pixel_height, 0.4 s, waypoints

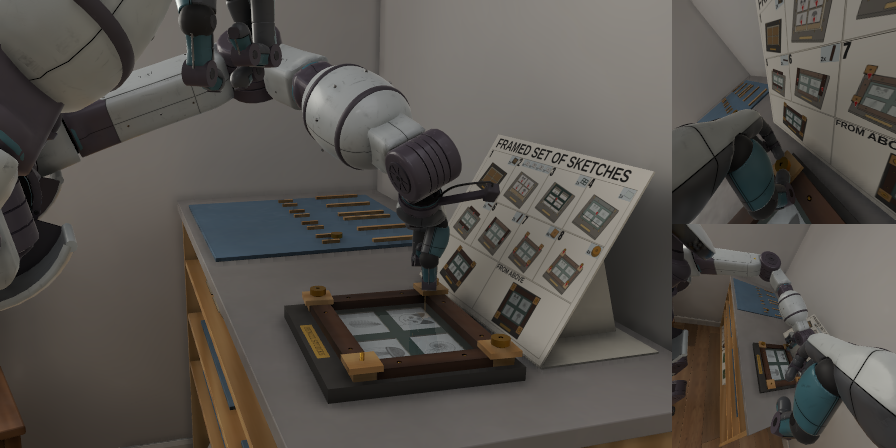R -97 44 680, 0 100 0, 38 0 93, 16, tips 24 32 133, 26 84 135, 8 55 93. L 152 385 1138, -1 100 2, -7 2 -100, 7, tips 24 -38 132, 26 -77 135, 9 -54 81. Base. Camera 427, 0 24 97, 100 0 0

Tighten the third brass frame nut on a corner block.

R231091384500500500501t500500500m500500500 L428284042499597500493t501494498i501508497m500499498 B500500500
